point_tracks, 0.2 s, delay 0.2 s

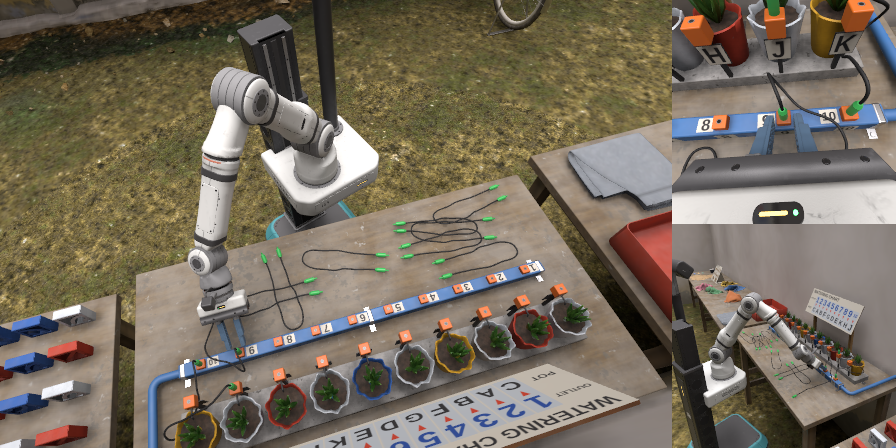R -248 292 891, 23 95 20, -96 26 -11, 24. Base. Camera 969, -5 -52 -85
0: (220.1, 297.1, 0.867)
1: (243.3, 338.8, 0.893)
2: (225.5, 344.0, 0.889)
base: (0.000, 0.000, 0.000)

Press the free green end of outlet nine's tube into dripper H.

0: (208.1, 284.0, 0.851)
1: (235.1, 320.3, 0.902)
2: (217.6, 326.5, 0.896)
